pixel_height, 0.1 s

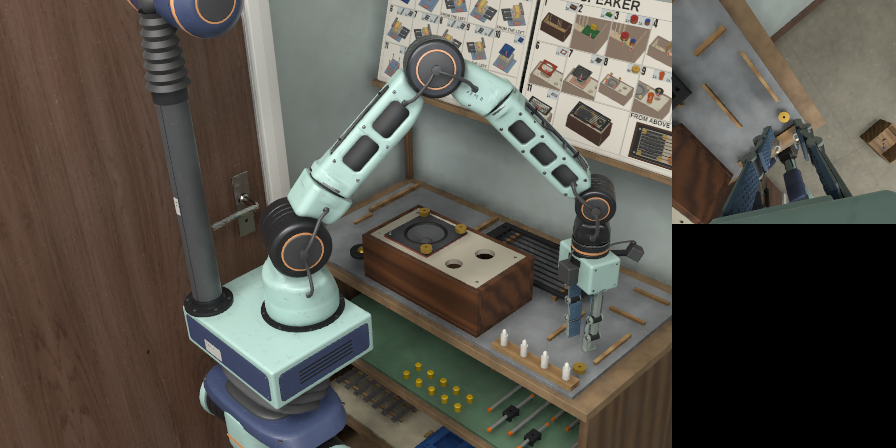R 375 988 1228, -1 100 0, 35 1 -94, 37. Base. Camera 1090, -4 51 86, 100 7 0

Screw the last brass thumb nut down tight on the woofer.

R580346069499499499500 B500500500
